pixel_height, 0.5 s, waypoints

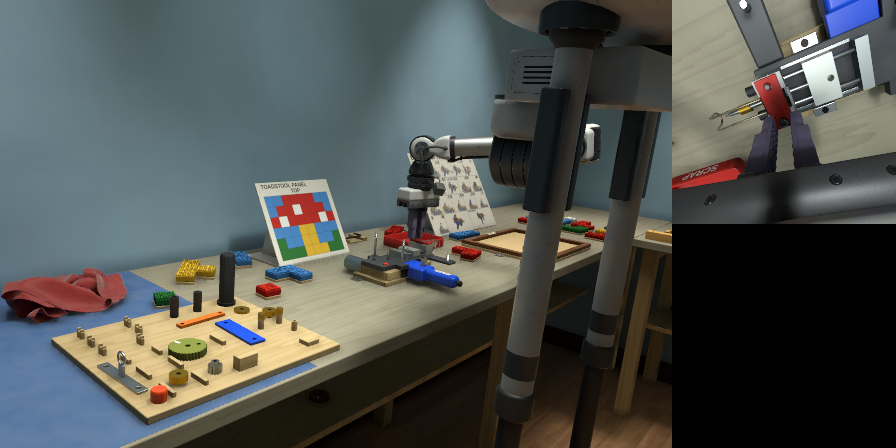R 230 307 1422, 0 100 0, -79 0 -62, 15. Base. Camera 397, 1 20 98, 100 -7 0

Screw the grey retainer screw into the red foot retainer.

R414233090500486500485 B500500500
